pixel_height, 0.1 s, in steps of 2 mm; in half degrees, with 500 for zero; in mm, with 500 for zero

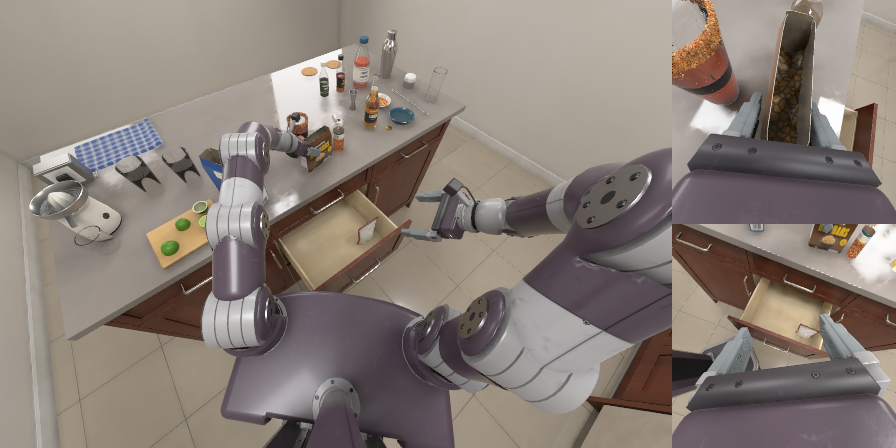R 204 496 327, -58 67 46, 41 -25 88, 94. L -99 633 735, 49 67 55, 75 -1 -66, 60. Camera 1647, 0 86 52, 100 0 0

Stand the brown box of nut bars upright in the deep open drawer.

R414214576500500500500 L311148506500500500500
